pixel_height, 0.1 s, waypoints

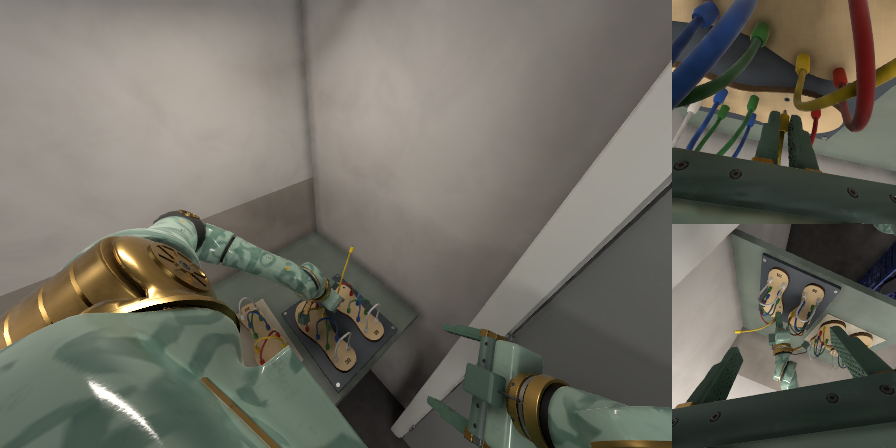R 175 401 136, -31 76 57, -37 46 -81, 100. L -2 643 405, 34 88 31, -69 2 72, 11. Base. Head 46 39. Camera 707, 0 63 78, 100 0 0

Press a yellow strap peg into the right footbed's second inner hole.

R444364306500500501500 L334299066500500500489 B500500501 E497501
